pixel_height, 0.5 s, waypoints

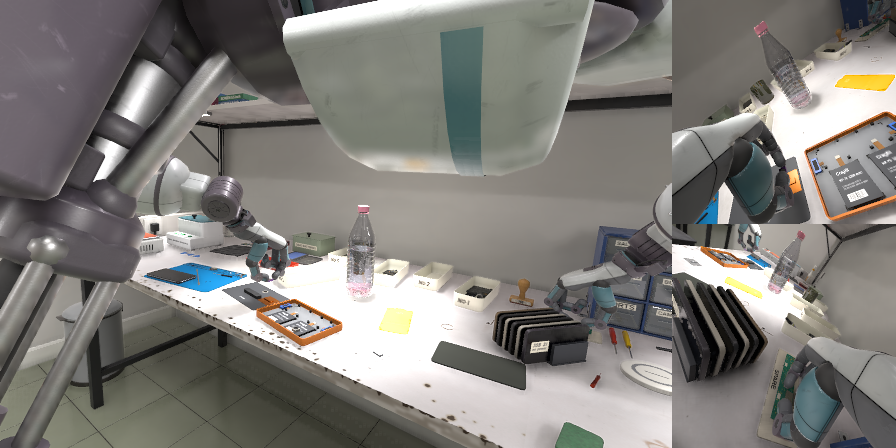R 592 338 751, -1 100 2, -71 -2 70, 9, tips 24 37 133, 26 78 135, 9 54 93. L -163 292 842, 2 100 2, -63 3 -77, 1, tips 24 -42 134, 27 -72 135, 9 -55 83. Base. Camera 362, 1 16 99, 100 -4 0

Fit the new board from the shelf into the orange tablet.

R571327011500500500499t500500500i500500500m500500500 L269279070500500500499t500497499i501503499m500499500 B500500500
